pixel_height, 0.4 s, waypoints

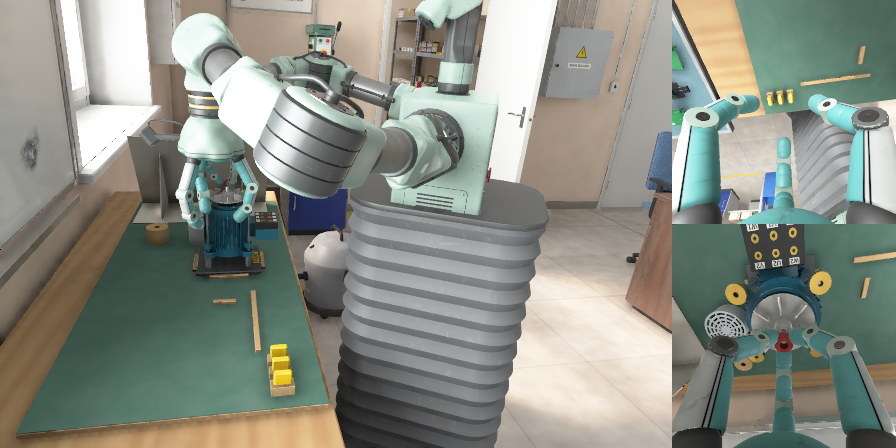R -249 337 1133, 0 100 0, -43 0 -90, 14, tips 0 -15 146, 13 7 146, -13 7 146. L -175 259 693, 0 100 0, -55 0 83, 59, tips 0 38 147, 33 -19 146, -33 -19 146. Base. Camera 576, 2 36 93, 100 -6 0

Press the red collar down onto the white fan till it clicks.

R226183229500500500486t500508497i490495495m510494494 L213211317500500500501t500500500i500500500m499500500 B500500500
